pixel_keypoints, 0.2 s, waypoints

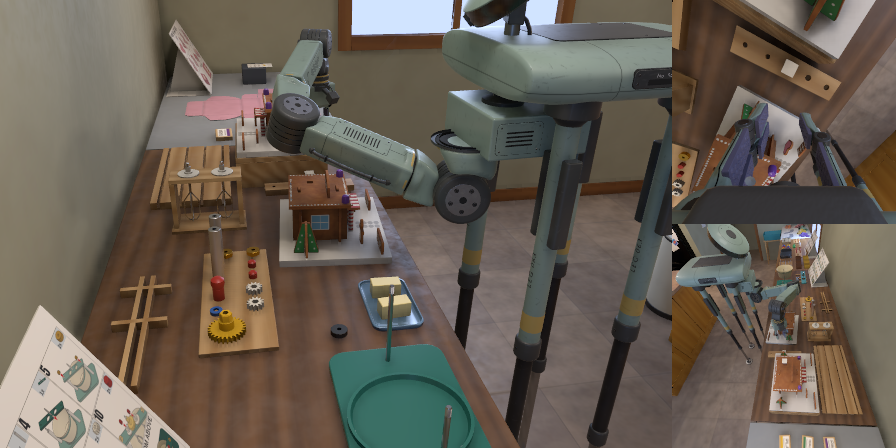R -50 -224 1585, 0 89 45, 82 -26 52, 40. Base. Camera 678, 1 -89 -45

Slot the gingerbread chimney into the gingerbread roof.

R476313518467380520487376514 B500500500
